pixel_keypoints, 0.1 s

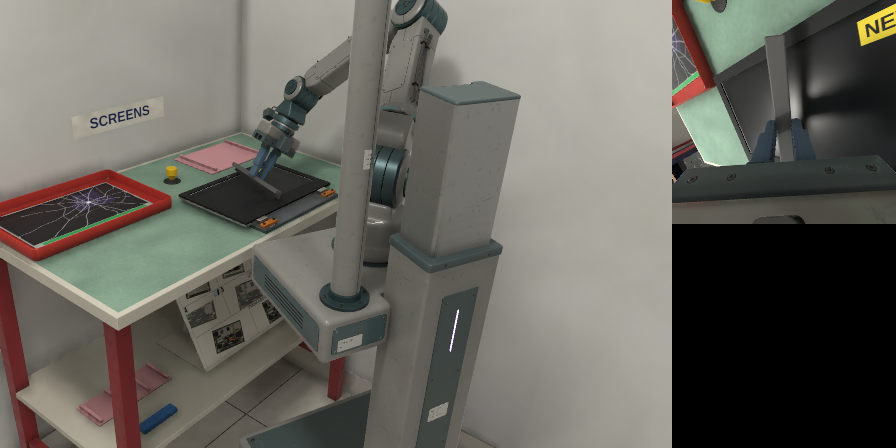R -193 -126 1565, -49 87 6, 61 29 74, 19. Base. Camera 669, 8 -89 -45

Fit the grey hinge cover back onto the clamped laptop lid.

R445364502419425507424429498 B500500500
